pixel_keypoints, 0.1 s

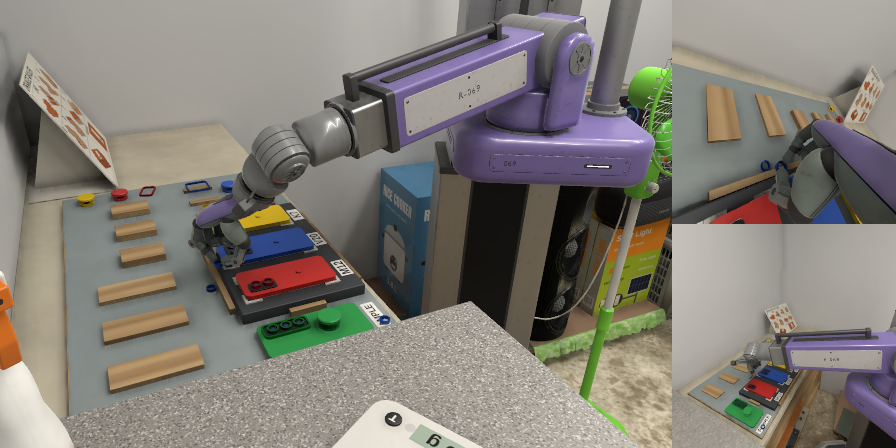R -187 66 905, -1 90 44, -92 -18 35, 0, tips 18 35 105, 19 59 104, 7 32 72, -8 29 66, -17 31 59. Base. Camera 526, 0 -89 -45

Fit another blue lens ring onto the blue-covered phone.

R388442547399541544390536546t500503497i501495497m500500501r500500498l501500501 B500500500
